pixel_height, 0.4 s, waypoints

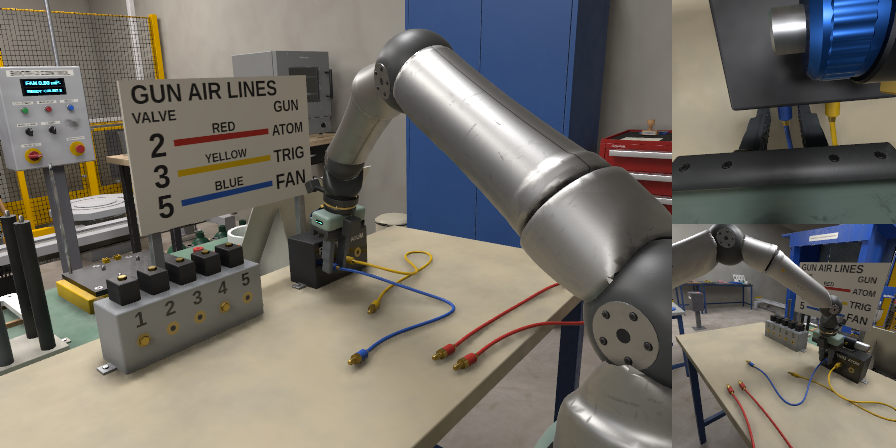R -19 358 998, -13 98 12, 68 0 74, 30. Camera 411, -1 26 96, 100 4 0

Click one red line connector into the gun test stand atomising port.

R339252080500494500500
